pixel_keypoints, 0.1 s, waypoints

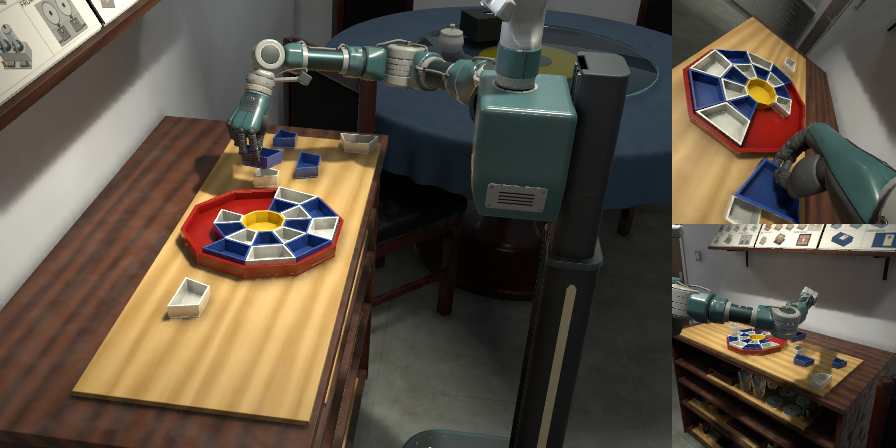R -182 -152 1949, -2 84 54, -39 49 -78, 0, tips 15 39 123, 24 52 125, 7 53 124, -10 43 55, -22 42 51. Base. Camera 944, 3 -87 -49

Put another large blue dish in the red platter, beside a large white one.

R417329493420399493417406493t502518493i498493497m499493497r500499501l501499501 B500499500
